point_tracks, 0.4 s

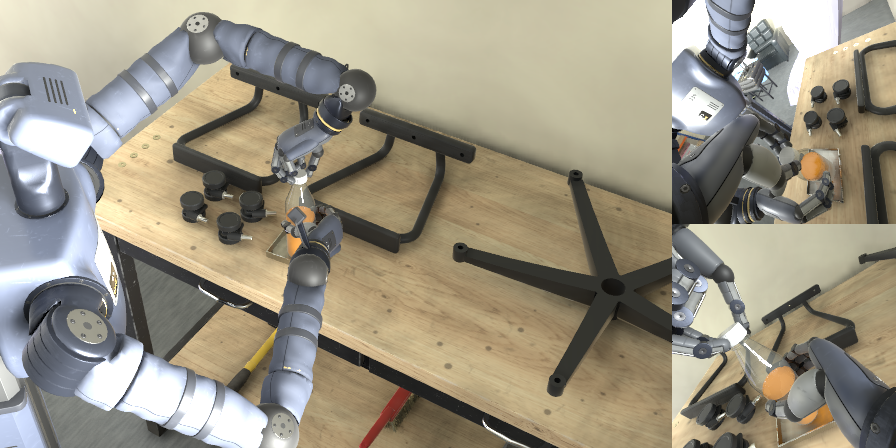R -64 -12 1819, -51 -25 83, 84 -37 40, 52, tips 16 9 124, 21 76 125, 4 76 125, -13 74 122, -27 73 110. L -71 -93 1746, 0 74 67, 100 -5 5, 19, tips 24 -28 124, 23 -63 126, 4 -60 124, -10 -43 56, -22 -42 51. Camera 2211, 0 -74 -67
0: (333.4, 232.6, 1.720)
1: (287.0, 223.9, 1.805)
2: (318.0, 210.3, 1.833)
3: (0.016, 0.009, 0.124)
4: (0.021, 0.076, 0.125)
5: (0.004, 0.076, 0.125)
6: (-0.013, 0.074, 0.122)
7: (-0.027, 0.073, 0.110)
10: (295.3, 121.7, 1.665)
11: (307.5, 173.1, 1.746)
12: (287.0, 174.0, 1.745)
13: (0.024, -0.028, 0.124)
14: (0.023, -0.063, 0.126)
15: (0.004, -0.060, 0.124)
16: (-0.010, -0.043, 0.056)
17: (-0.022, -0.042, 0.051)

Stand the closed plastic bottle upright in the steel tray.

0: (334.6, 232.4, 1.720)
1: (291.0, 222.4, 1.808)
2: (315.5, 211.7, 1.831)
3: (0.013, 0.028, 0.122)
4: (0.021, 0.066, 0.124)
5: (0.004, 0.070, 0.124)
6: (-0.013, 0.072, 0.121)
10: (296.0, 121.6, 1.666)
11: (304.4, 172.7, 1.748)
12: (291.7, 174.4, 1.744)
13: (0.012, -0.062, 0.109)
14: (0.021, -0.042, 0.118)
15: (0.005, -0.049, 0.119)
16: (-0.010, -0.042, 0.056)
17: (-0.021, -0.041, 0.052)
